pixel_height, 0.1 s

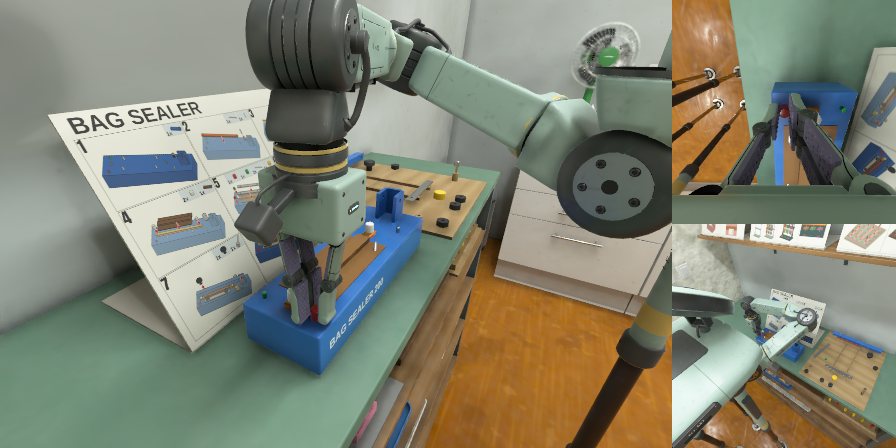R -20 238 289, 1 100 0, -86 0 52, 11. Base. Camera 323, 0 45 89, 100 0 0

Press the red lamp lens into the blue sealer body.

R316307078500500500489 B500500500
